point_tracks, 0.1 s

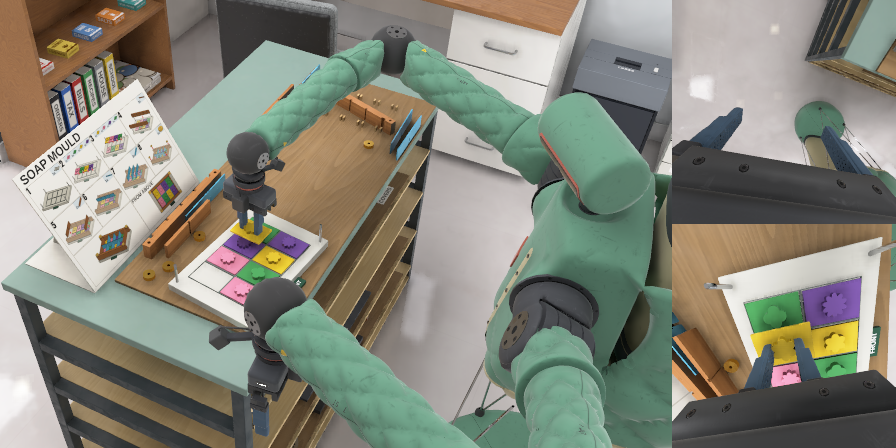R -192 4 1756, -5 73 68, 86 38 -34, 29. L -92 269 1210, -4 73 68, 32 -64 70, 110. Base. Camera 1289, 5 -73 -68
0: (248.3, 184.4, 1.674)
1: (241.0, 220.7, 1.765)
2: (259.0, 228.9, 1.748)
10: (275.5, 347.8, 1.128)
11: (291.1, 363.7, 1.255)
12: (260.0, 429.9, 1.164)
base: (0.000, 0.000, 0.000)

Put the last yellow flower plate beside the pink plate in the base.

0: (227.9, 201.3, 1.631)
1: (222.9, 238.3, 1.720)
2: (237.5, 245.4, 1.706)
10: (275.6, 347.9, 1.128)
11: (291.1, 363.8, 1.255)
12: (259.9, 429.9, 1.164)
